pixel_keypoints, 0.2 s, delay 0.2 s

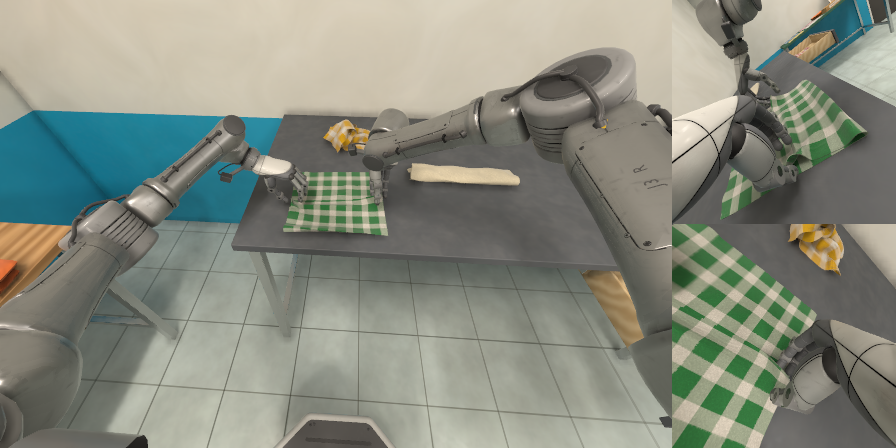R 121 -80 808, 3 90 44, 8 -44 89, 28, tips 15 29 134, 25 72 135, 7 73 135, -11 73 131. L -131 -79 808, 26 65 71, -97 16 21, 31, tips 15 -27 134, 25 -74 135, 6 -74 135, -12 -75 131. Base. Head 3 48. Camera 1387, 0 -67 -75

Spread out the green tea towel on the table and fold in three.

R542391491540457487539448497t499495500i500505500m500505500r500505500 L438405491446456493465450492t499507500i500494500m500494500r500494500 B500500500
